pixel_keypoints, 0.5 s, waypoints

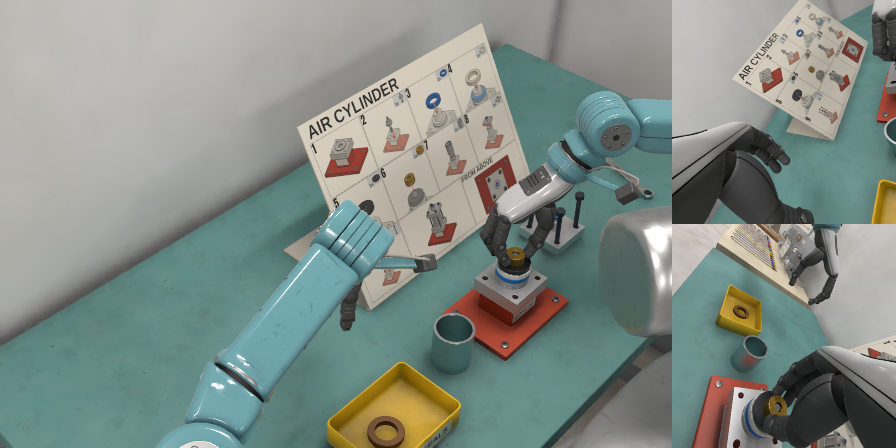R 257 39 1295, 1 75 66, -98 14 -15, 19, tips 15 30 124, 24 65 125, 6 64 125. L 3 96 1155, -1 75 66, 26 64 -72, 57, tips 15 -10 124, 21 -83 126, 4 -83 125. Base. Camera 1005, 0 -75 -66

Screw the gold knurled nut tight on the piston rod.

R690441500686544495670535506t501514496i499492498m500495498 L502506500509646499493578502t500500500i500500500m500500500 B500500500
